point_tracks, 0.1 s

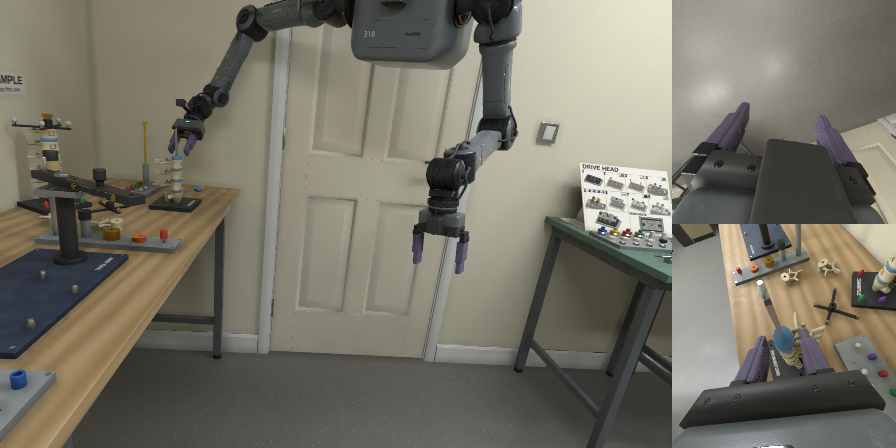R -528 -251 1324, -15 83 -54, -99 -14 8, 44. L 240 91 926, -2 97 23, -79 -16 59, 94. Base. Camera 1213, 11 -95 -29
0: (190.6, 123.7, 1.389)
1: (187.2, 149.7, 1.322)
2: (169.0, 147.4, 1.327)
10: (441.1, 211.7, 0.899)
11: (414.7, 256.7, 0.960)
12: (460.6, 267.1, 0.893)
base: (0.000, 0.000, 0.000)

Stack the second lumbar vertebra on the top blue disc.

0: (185.0, 118.0, 1.402)
1: (183.4, 144.5, 1.337)
2: (160.9, 142.3, 1.350)
10: (440.8, 211.7, 0.899)
11: (414.4, 256.6, 0.960)
12: (460.3, 267.0, 0.893)
